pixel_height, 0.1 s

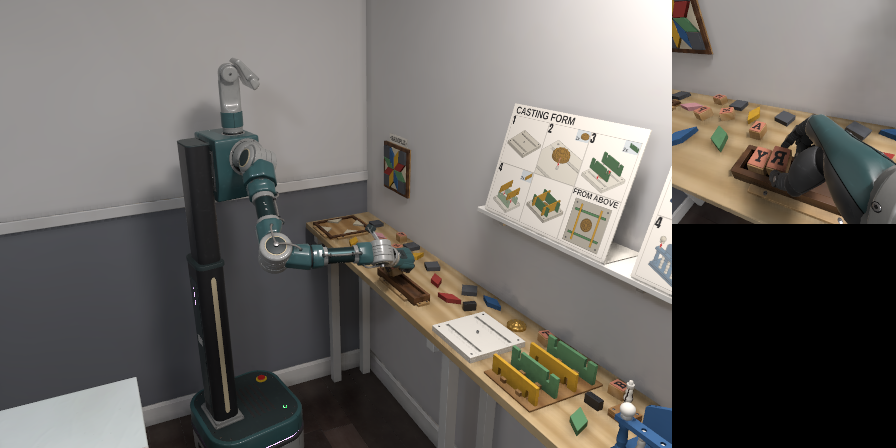R 185 819 1731, -12 78 61, 91 -16 39, 22, tips 15 20 124, 15 70 125, 7 44 64, -10 41 57, -22 41 52. Base. Camera 882, -1 36 93, 100 2 0

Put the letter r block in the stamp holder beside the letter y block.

R395266062500500500485t501511498i502489497m500500499r500502499l500500499 B500500500
